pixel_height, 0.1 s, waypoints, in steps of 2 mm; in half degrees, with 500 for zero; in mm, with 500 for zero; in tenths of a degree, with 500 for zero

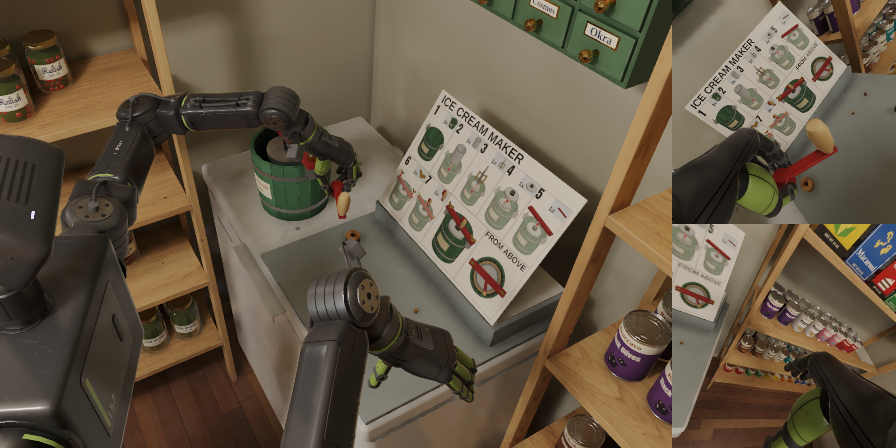R 110 705 438, 0 100 0, 100 0 7, 96, tips 15 -12 123, 21 106 124, 4 106 125, -13 107 122, -28 104 102. L -1 784 934, -1 100 3, -99 -1 -13, 15, tips 15 -33 124, 21 -60 125, 3 -66 126, -13 -56 122, -28 -58 109. Base. Camera 1852, 0 69 73, 100 0 0

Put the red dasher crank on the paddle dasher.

R417377573500500500500 L325161549500501500486t502478491i499514495m501511496r500499500 B500500500
